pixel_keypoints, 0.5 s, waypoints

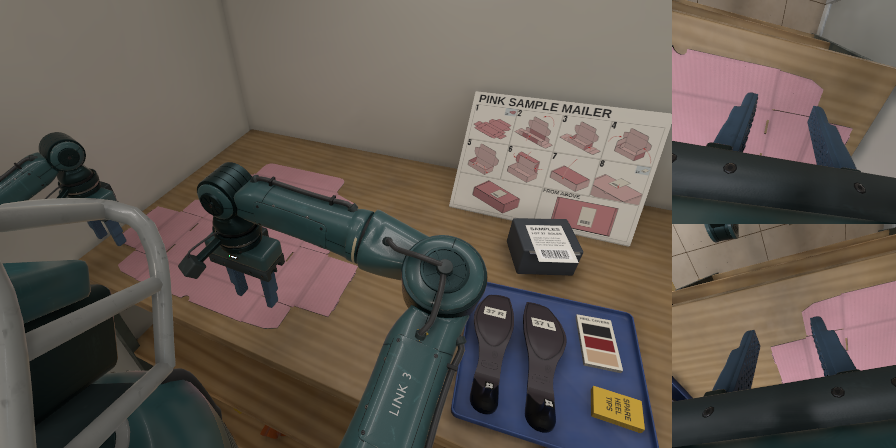R -133 115 680, 6 77 64, -89 -25 38, 51. L -493 26 887, 7 77 64, -89 -24 38, 51. Base. Camera 695, -6 -76 -64

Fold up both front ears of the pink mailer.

R422516573443595576426586554 L243435544262497533272503549 B500500500
